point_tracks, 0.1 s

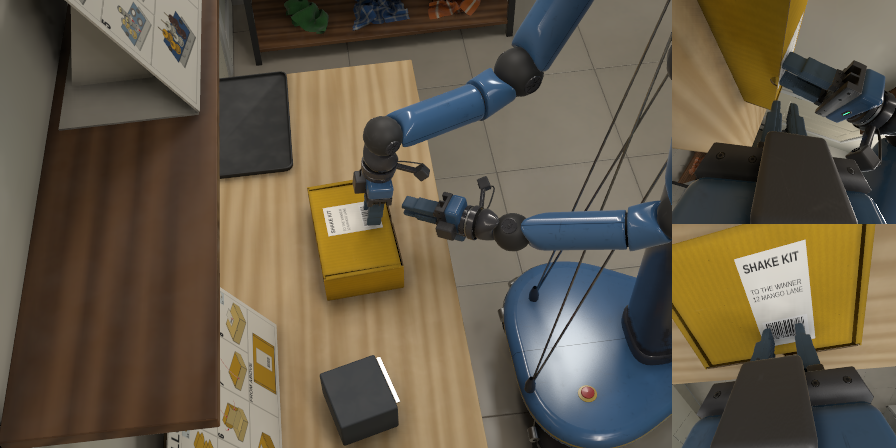R 76 -25 1926, -6 64 77, -14 -77 62, 32. L 154 -36 1914, -86 -23 45, -25 -58 -77, 12. Base. Camera 1580, -8 -62 -78
0: (376.8, 171.9, 1.833)
1: (373.5, 220.7, 1.910)
2: (369.4, 201.7, 1.942)
10: (463.1, 219.0, 1.859)
11: (408.0, 200.9, 1.902)
12: (410.9, 210.1, 1.926)
base: (0.000, 0.000, 0.000)

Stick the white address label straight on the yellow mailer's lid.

0: (376.6, 173.3, 1.837)
1: (373.2, 221.9, 1.913)
2: (369.1, 202.9, 1.945)
10: (462.6, 219.4, 1.860)
11: (407.6, 201.3, 1.902)
12: (410.5, 210.5, 1.927)
